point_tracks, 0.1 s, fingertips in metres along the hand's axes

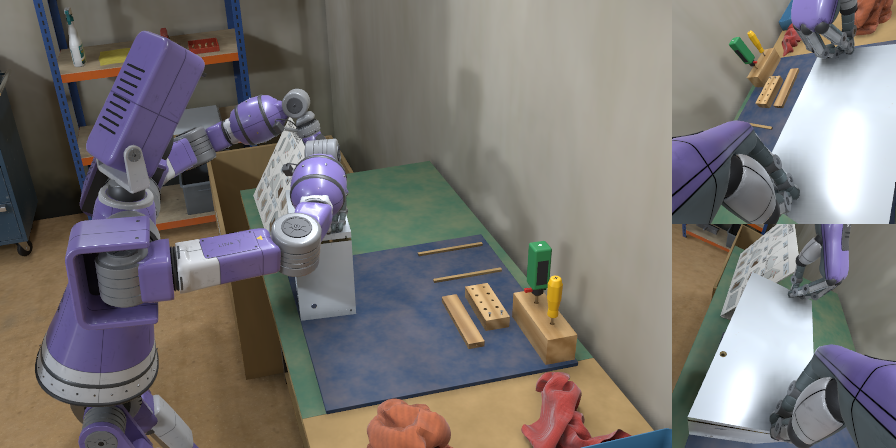R -17 7 1816, 1 96 28, 22 -28 93, 0, tips 14 38 125, 21 47 124, 4 49 124, -13 51 122. L -45 -104 2016, -13 80 58, -86 -38 34, 0, tips 14 -46 119, 23 -48 125, 3 -47 124, -12 -51 121. Base. Camera 1999, -6 -87 -49
0: (326.8, 176.7, 1.782)
1: (326.7, 227.2, 1.807)
2: (328.7, 224.9, 1.825)
3 thumb: (0.014, 0.038, 0.125)
4 index: (0.021, 0.047, 0.124)
5 middle: (0.004, 0.049, 0.124)
6 ring: (-0.013, 0.051, 0.122)
10: (323.6, 144.3, 1.946)
11: (314.8, 182.2, 2.020)
12: (321.3, 185.0, 2.013)
13 thumb: (0.014, -0.046, 0.119)
14 index: (0.023, -0.048, 0.125)
15 middle: (0.003, -0.047, 0.124)
16 ring: (-0.012, -0.051, 0.121)
base: (0.000, 0.000, 0.000)

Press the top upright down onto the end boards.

0: (327.2, 176.7, 1.784)
1: (327.2, 227.2, 1.809)
2: (329.1, 224.8, 1.828)
3 thumb: (0.015, 0.043, 0.123)
4 index: (0.022, 0.050, 0.125)
5 middle: (0.004, 0.049, 0.125)
10: (324.0, 144.3, 1.949)
11: (315.2, 182.2, 2.022)
12: (321.7, 185.0, 2.015)
13 thumb: (0.011, -0.043, 0.119)
14 index: (0.026, -0.057, 0.127)
15 middle: (0.003, -0.050, 0.125)
